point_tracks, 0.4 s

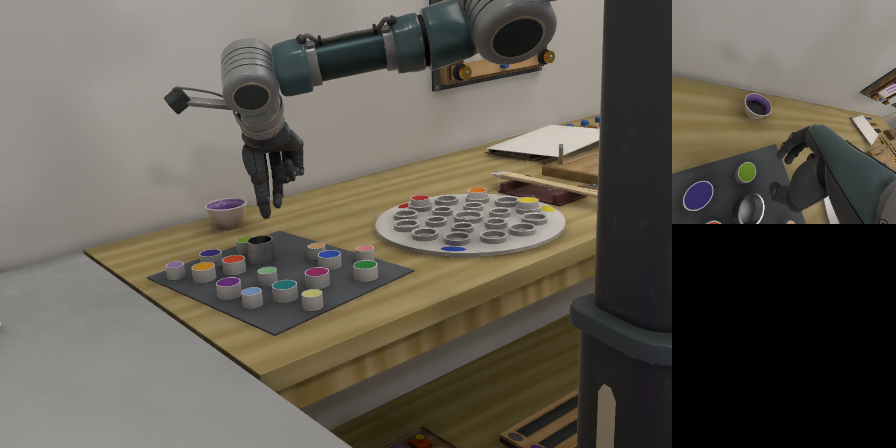R -98 -30 1084, 7 95 31, 9 -32 94, 33, tips 15 23 124, 23 71 125, 6 71 126, -10 40 66, -22 39 59. Base. Camera 372, -7 -95 -31
0: (258.4, 120.2, 1.046)
1: (263.8, 207.8, 1.059)
2: (270.2, 197.0, 1.109)
3: (0.015, 0.023, 0.124)
4: (0.023, 0.071, 0.125)
5: (0.006, 0.071, 0.126)
6: (-0.010, 0.040, 0.066)
7: (-0.022, 0.039, 0.059)
base: (0.000, 0.000, 0.000)

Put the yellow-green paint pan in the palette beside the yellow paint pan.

0: (233.4, 138.9, 1.046)
1: (238.5, 226.4, 1.058)
2: (246.0, 215.0, 1.108)
4: (0.024, 0.070, 0.125)
7: (-0.021, 0.039, 0.059)
